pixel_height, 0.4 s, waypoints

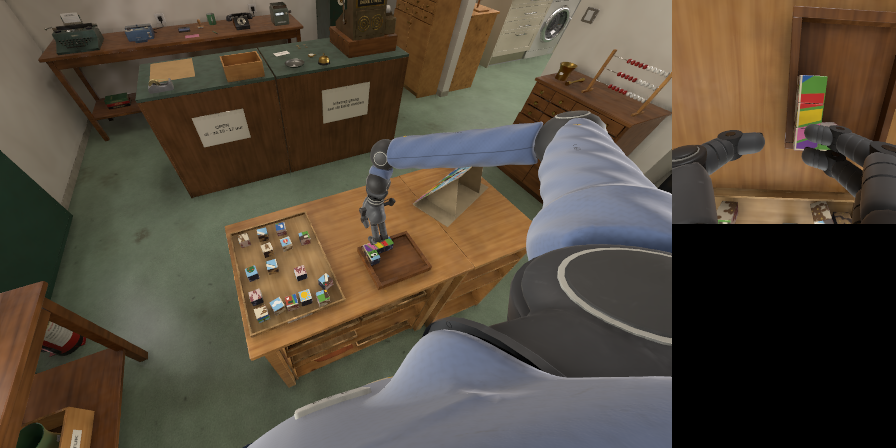R 132 863 670, -1 100 0, 36 0 -93, 44, tips 0 -34 159, 15 33 161, -15 33 160. Base. Head -28 50. Camera 960, 0 77 64, 100 0 0

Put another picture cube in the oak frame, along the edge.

R333226097500505500501t500500500i500500500m500500500 B500500500 E500500
